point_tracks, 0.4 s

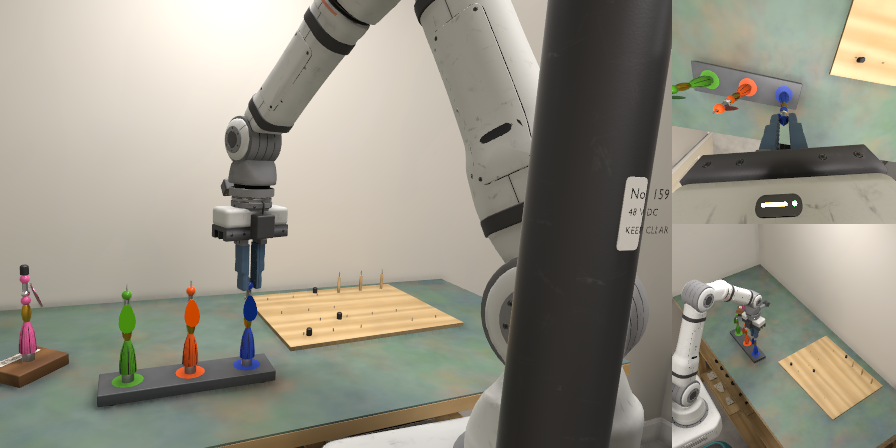R -139 92 758, -5 99 15, 76 -6 65, 13. Base. Camera 376, 6 -99 -15
0: (250.5, 206.2, 0.740)
1: (239.4, 281.7, 0.747)
2: (257.2, 278.9, 0.768)
base: (0.000, 0.000, 0.000)

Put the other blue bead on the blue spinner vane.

0: (250.5, 206.8, 0.740)
1: (236.3, 282.7, 0.744)
2: (260.1, 279.0, 0.772)
